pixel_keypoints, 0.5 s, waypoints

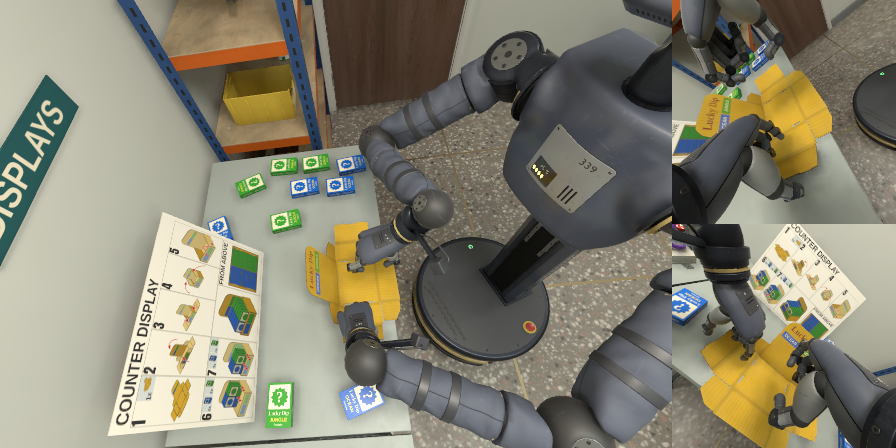R 87 102 739, 4 50 87, -98 20 -6, 28, tips 16 17 106, 16 76 107, 6 44 74, -10 40 66, -22 39 60. L 70 246 755, 12 53 84, 18 82 -54, 51, tips 15 -1 125, 16 -91 126, 6 -43 75, -10 -40 66, -21 -39 59. Base. Camera 829, -11 -49 -87

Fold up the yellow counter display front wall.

R573529648559560626545562615t500500500i500500500m500500500r500500500l500500500 L517576554522628545519584548i500499500m500500500r500500500l500500500 B500500500
